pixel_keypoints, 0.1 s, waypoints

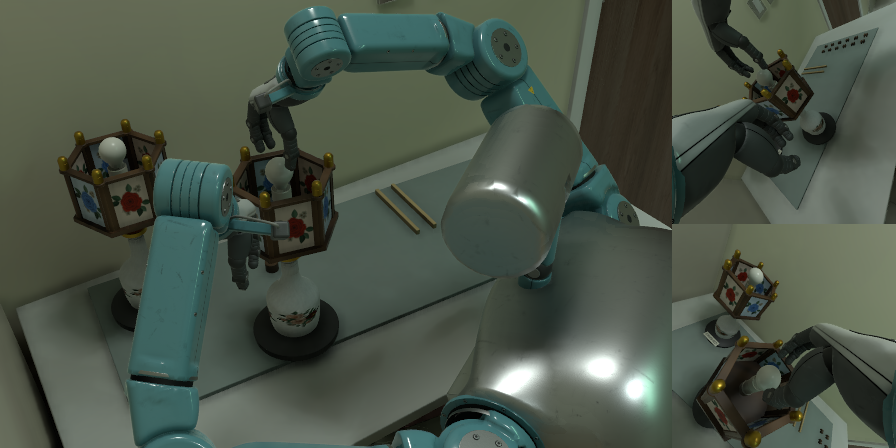R -86 -105 1062, 5 80 60, -58 -47 67, 53, tips 15 13 124, 24 81 126, 6 81 125. L -119 60 949, 5 80 60, -2 61 -80, 24, tips 15 -27 124, 24 -66 125, 6 -66 125. Base. Camera 927, -5 -80 -60

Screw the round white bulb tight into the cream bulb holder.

R445247480466377484440350481t500500500i500500500m500500500 L395454500405586498409549501t500501500i500499500m500499500 B500500500
